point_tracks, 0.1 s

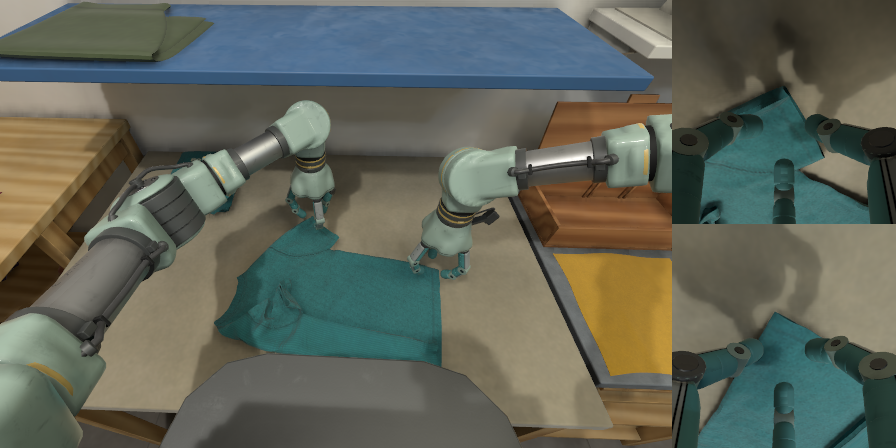R 199 83 645, 0 65 76, -19 75 -64, 39, tips 0 -28 147, 24 14 147, -24 14 147. L -51 -21 737, -1 65 76, 68 -55 48, 39, tips 0 28 147, 24 -14 146, -24 -14 146. Base. Head 3 49. Camera 593, 0 -66 -75
0: (448.0, 225.7, 0.554)
1: (431.9, 251.9, 0.664)
2: (432.2, 275.9, 0.626)
3: (0.000, -0.028, 0.147)
4: (0.024, 0.014, 0.147)
5: (-0.024, 0.014, 0.147)
10: (310.6, 174.5, 0.646)
11: (322.2, 207.3, 0.751)
12: (304.1, 220.9, 0.722)
13: (0.000, 0.028, 0.147)
14: (0.024, -0.014, 0.146)
15: (-0.024, -0.014, 0.146)
base: (0.000, 0.000, 0.000)
head: (0.050, 0.849)

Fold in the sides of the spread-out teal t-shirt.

0: (447.7, 225.6, 0.555)
1: (431.8, 251.8, 0.665)
2: (432.0, 275.8, 0.627)
10: (310.8, 174.4, 0.647)
11: (322.3, 207.3, 0.752)
12: (304.3, 220.8, 0.723)
13: (0.000, 0.027, 0.147)
base: (-0.001, 0.000, 0.000)
